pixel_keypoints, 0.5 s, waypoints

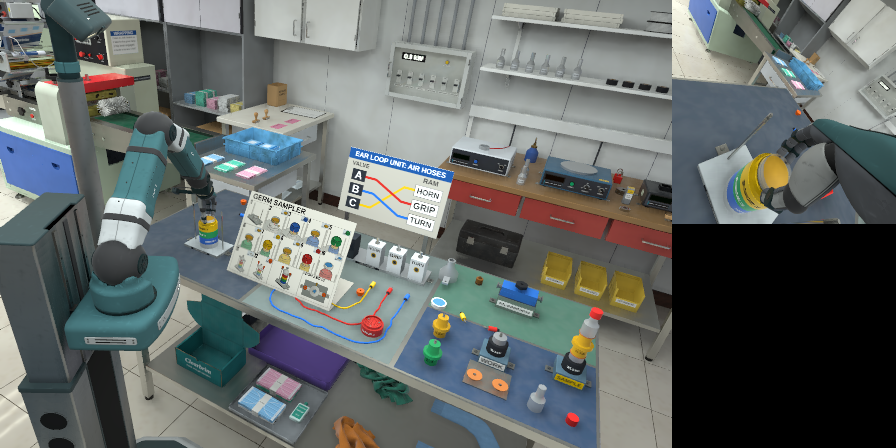R -483 -28 1684, -8 88 47, 8 -47 88, 46, tips 16 16 124, 24 77 125, 7 76 125. Base. Camera 1786, 9 -88 -47

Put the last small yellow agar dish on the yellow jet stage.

R370445501368496494376481507t500488500i500511500m500512500 B500500500
